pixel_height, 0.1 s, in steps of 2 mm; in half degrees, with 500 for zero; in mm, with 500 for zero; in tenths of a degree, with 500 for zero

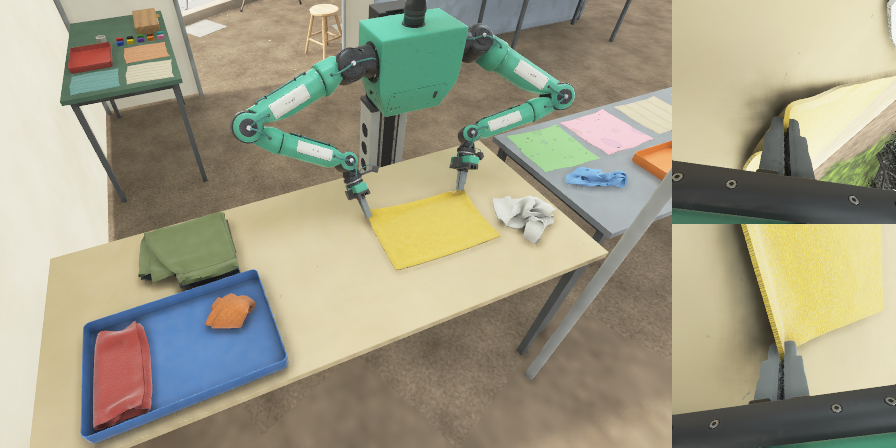R 98 1060 1083, 38 76 -53, 27 -64 -72, 2. L 467 1056 1223, -17 71 -68, 43 -57 -70, 3. Base. Camera 1870, -1 72 70, 100 2 0

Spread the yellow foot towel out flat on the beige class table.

R367213406500500500498 L459186407500500500497
